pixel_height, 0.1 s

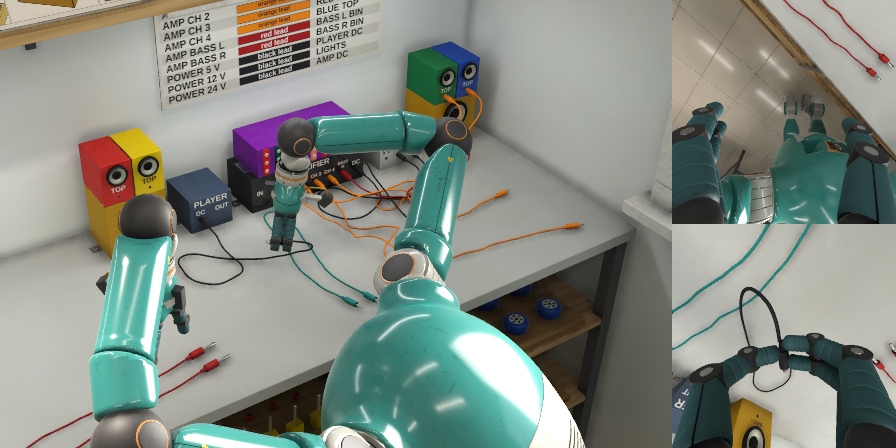R -88 1134 1607, -13 99 -2, -4 -3 -100, 4, tips 0 -12 130, 12 7 131, -12 10 131. L -233 974 1096, 0 100 0, 28 0 96, 126, tips 0 75 145, 12 -74 147, -12 -74 147. Base. Camera 1231, 1 56 83, 100 -2 0

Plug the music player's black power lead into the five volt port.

R299225108499512498496t500510494i500493495m500490494 L161356258500500500500 B500500500
